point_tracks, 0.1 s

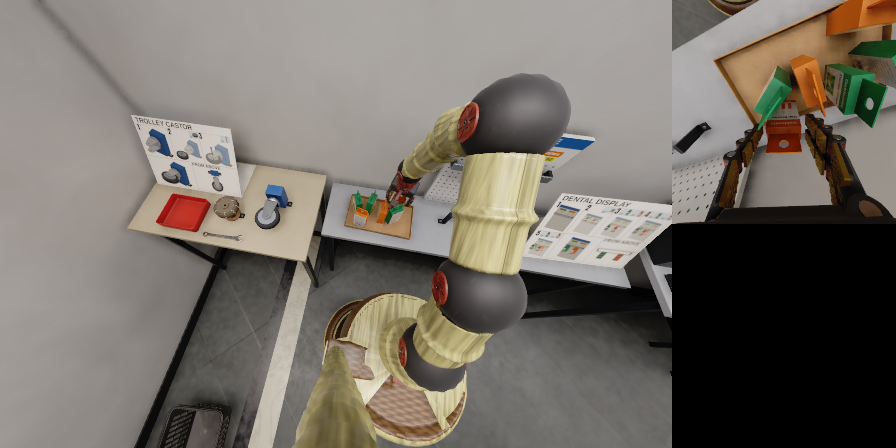R 271 -107 965, 14 21 97, -86 -46 22, 68. Base. Camera 940, 0 -43 -90
0: (402.3, 187.9, 0.849)
1: (407.5, 202.5, 0.955)
2: (388.6, 193.7, 0.975)
base: (0.000, 0.000, 0.000)

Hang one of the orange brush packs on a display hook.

0: (401.2, 190.6, 0.864)
1: (406.5, 204.6, 0.970)
2: (387.9, 195.8, 0.989)
